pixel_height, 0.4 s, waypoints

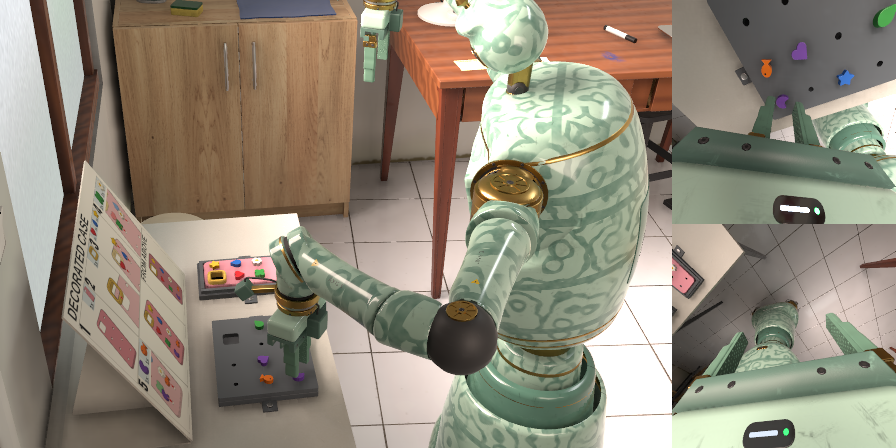R 100 664 1581, 0 100 0, 26 0 97, 110. L -35 933 1000, 0 100 0, 43 0 90, 26. Base. Camera 984, 2 55 83, 100 -3 0

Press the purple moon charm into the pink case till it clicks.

R375063321 L296364049499500500500 B500500500
